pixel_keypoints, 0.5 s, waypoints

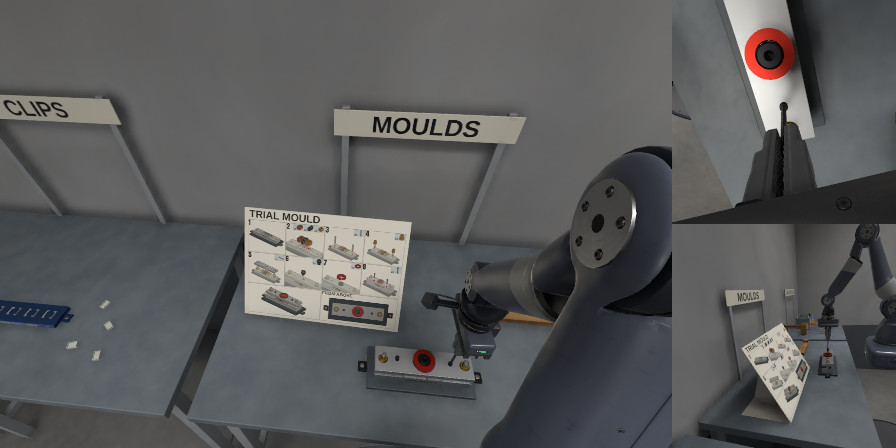R 259 259 666, 3 72 69, 5 -69 72, 4. Base. Camera 796, 0 -72 -69

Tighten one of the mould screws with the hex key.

R638637506618685512625681492 B500500500
